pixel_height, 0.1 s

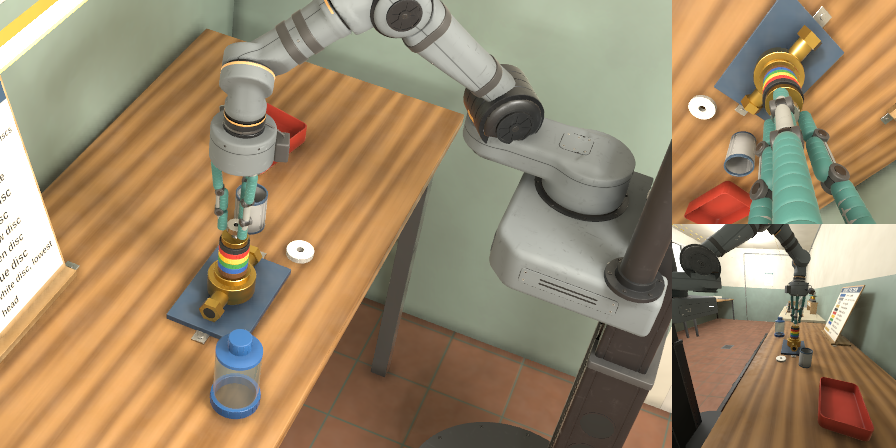R -18 1225 1346, 0 100 0, -47 0 -88, 27. Camera 1394, 8 67 74, 99 -12 0

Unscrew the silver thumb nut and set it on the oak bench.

R235222169500498500495
